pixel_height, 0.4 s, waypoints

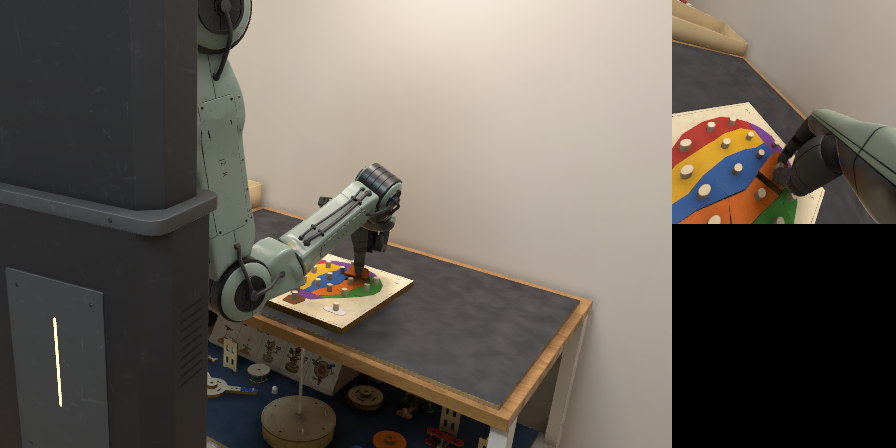R 92 521 1284, -5 99 11, 18 -10 98, 0, tips 20 44 148, 22 71 149, 8 53 78, -13 50 70. Base. Camera 579, 2 32 95, 100 -8 0

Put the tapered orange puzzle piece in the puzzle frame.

R360266052503500501501t501504499i501495499m500500500r500500500 B500500501
